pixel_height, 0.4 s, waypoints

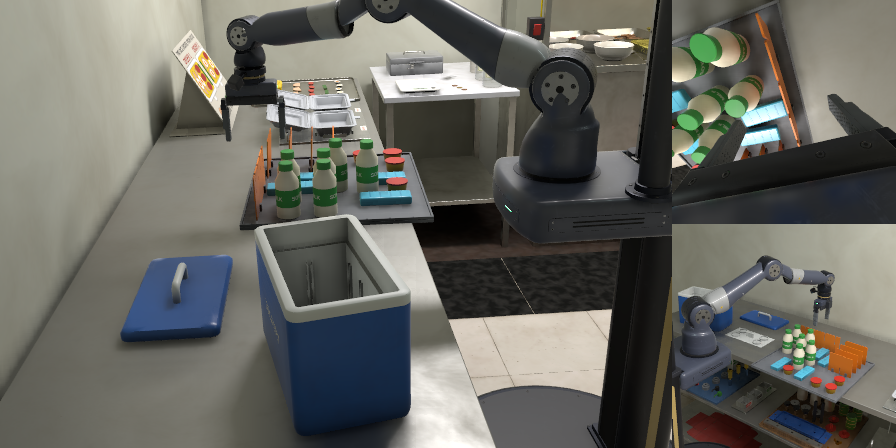R -201 458 1606, 0 100 0, -100 0 -2, 110. Base. Camera 629, -2 39 92, 100 4 0

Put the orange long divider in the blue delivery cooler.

R256150131500500500460 B500500500
